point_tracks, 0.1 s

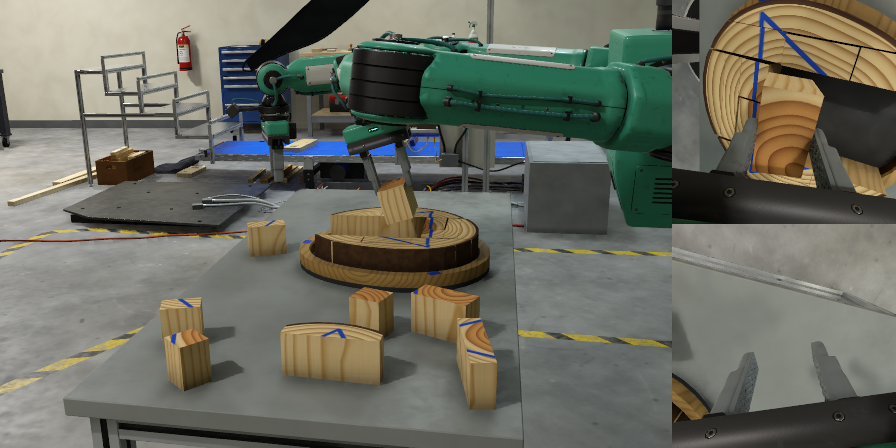R -130 -112 1628, 2 96 28, -21 -27 94, 51. L 103 -73 1325, 31 93 20, -93 25 28, 48. Camera 441, -3 -96 -27
0: (273.6, 118.4, 1.594)
1: (278.4, 175.9, 1.594)
2: (274.1, 169.3, 1.661)
10: (372.2, 119.2, 1.301)
11: (374.4, 187.7, 1.335)
12: (410.0, 177.8, 1.316)

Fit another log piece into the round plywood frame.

0: (273.7, 118.4, 1.594)
1: (278.4, 175.8, 1.594)
2: (274.1, 169.3, 1.661)
10: (372.4, 120.4, 1.301)
11: (377.1, 188.2, 1.334)
12: (407.5, 179.8, 1.318)
